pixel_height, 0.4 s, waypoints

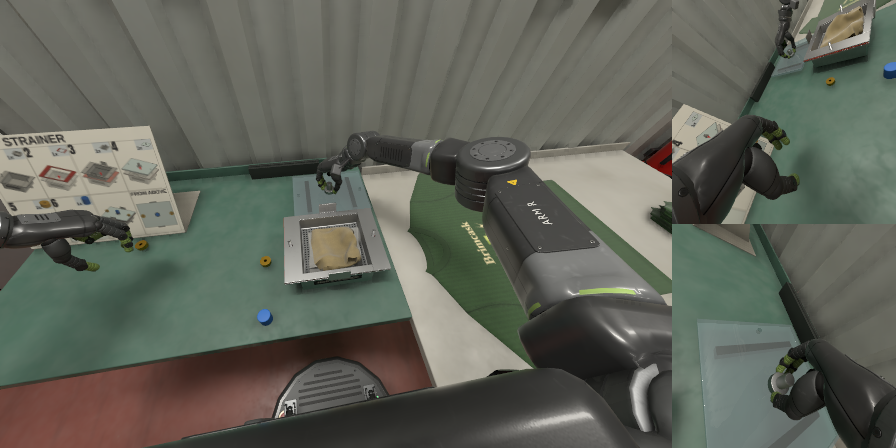R -20 513 582, -1 100 2, -81 -2 58, 27, tips 15 25 124, 24 67 125, 7 67 125, -10 40 60, -21 40 55. L -467 401 244, 0 100 0, -59 0 -81, 46, tips 15 -17 124, 24 -77 125, 6 -77 125, -10 -40 66, -21 -39 60. Base. Head -9 49. Camera 554, 0 77 64, 100 0 0

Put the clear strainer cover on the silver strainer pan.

R328186045500500500485t503532488i497484495m499484494r500501496l500501497 L108254153500500500501t500500500i500501500m500500500r499500500l500500499 B500500500
